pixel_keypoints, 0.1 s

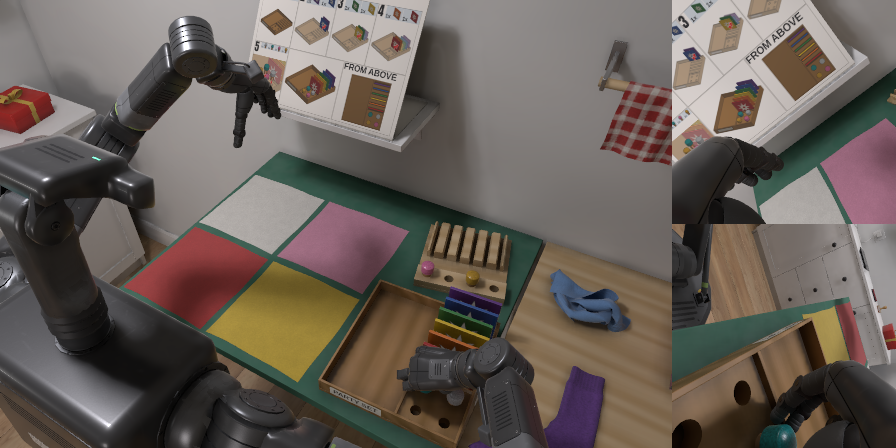R 172 306 1009, 8 38 92, -99 -6 11, 34, tips 15 22 125, 24 71 126, 6 71 125, -10 41 63, -22 40 58. L -151 -187 1010, 3 74 67, -51 59 -63, 96, tips 15 12 123, 21 -106 124, 4 -106 125, -13 -107 122, -28 -104 102. Base. Camera 956, -3 -74 -67

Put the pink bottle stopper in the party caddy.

R594724499604738498573733499t500500500i500500500m500500500r500500502l500500500 L412266500 B500500500
